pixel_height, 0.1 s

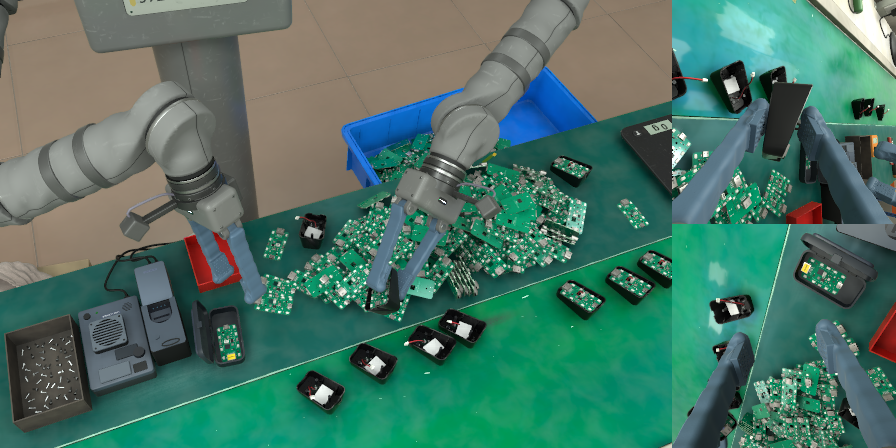R -114 777 451, 24 93 -28, -70 36 62, 58. L 99 799 460, -42 54 -73, -71 -69 -10, 27. Camera 940, 2 82 58, 100 -3 0

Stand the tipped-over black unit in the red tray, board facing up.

R244274181495479499500 L343285143496515520489
